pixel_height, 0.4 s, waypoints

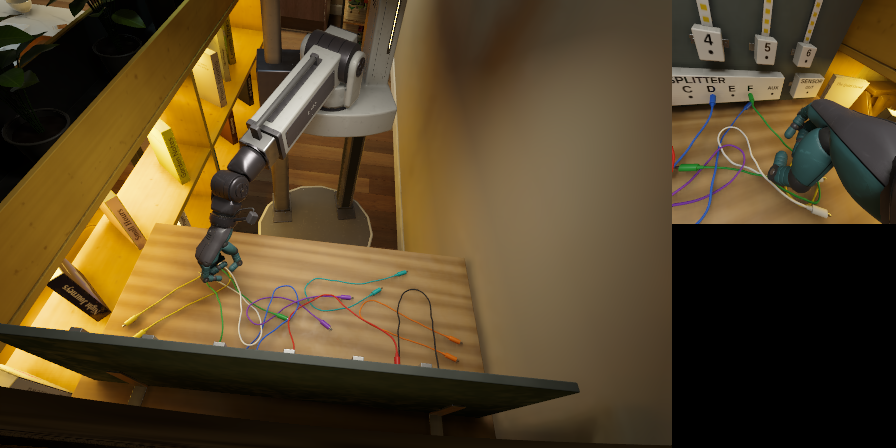R -202 788 385, 29 91 -29, -69 -1 -73, 8, tips 17 29 104, 18 67 105, 7 37 87, -9 31 78, -18 32 71. Base. Camera 899, 8 81 58, 100 -9 0

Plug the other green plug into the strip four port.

R264302075498448493499t500500499i499500499m500500500r500500499l500500500 B500500500
